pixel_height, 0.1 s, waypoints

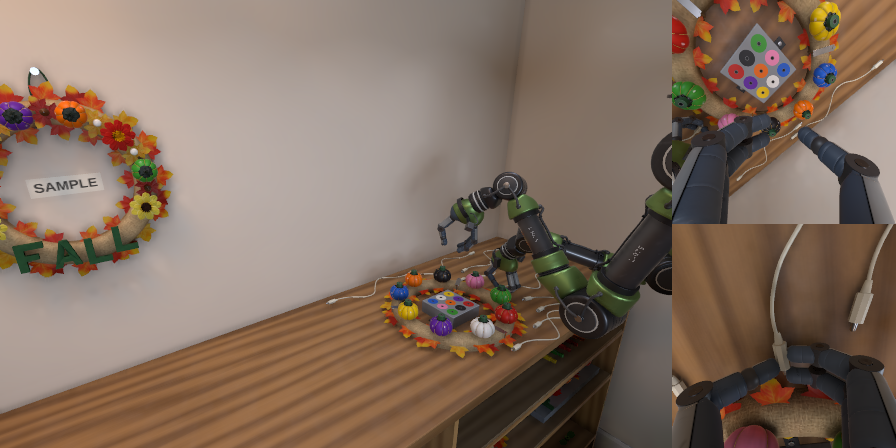R 551 617 1083, -2 100 1, 45 2 -89, 5, tips 0 -12 127, 12 11 130, -12 9 129. L 342 398 989, -20 94 29, -93 -27 25, 30, tips 0 24 145, 12 -23 147, -12 -23 147. Base. Camera 630, -1 31 95, 100 3 0

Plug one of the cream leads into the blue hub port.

R496278050488513501495t500508495i500492496m500494497 L457241230500508517501t500500500i500500500m500500500 B500500500
